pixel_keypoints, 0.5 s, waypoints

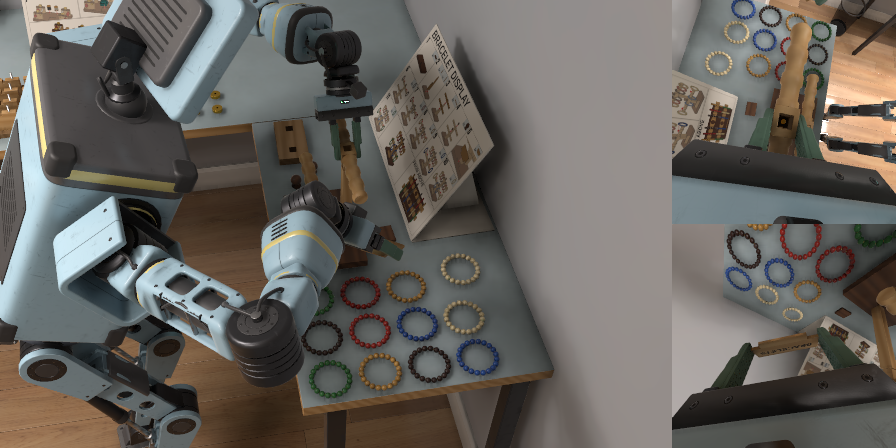R 73 42 1650, 57 34 75, -72 -22 65, 89. L 23 -144 1821, 9 96 25, -98 13 -13, 30. Base. Camera 1481, 1 -67 -74

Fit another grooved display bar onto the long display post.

R502500500559542502519524499 L505314507502403507519400506 B500500500
